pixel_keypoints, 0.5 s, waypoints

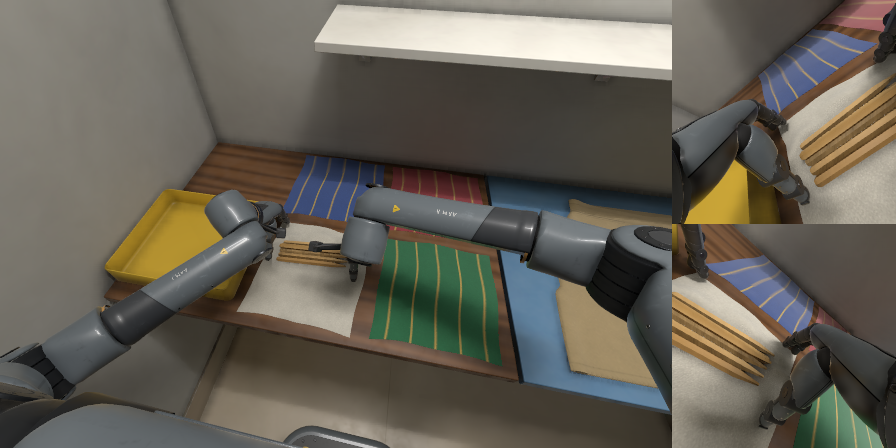R 51 73 724, 0 64 77, 19 -75 63, 96, tips 17 -13 121, 29 106 123, 6 107 125, -13 41 67. L -151 29 758, 2 64 77, -19 76 -63, 96, tips 17 13 122, 29 -102 125, 6 -107 125, -13 -41 67. Base. Head 11 50. Camera 627, 0 -64 -77

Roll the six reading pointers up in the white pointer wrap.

R523498506516576505524517505t500500501i500500500m500500500r500500500 L431467508t500500500i501496498m500500500r500500500 B500500500
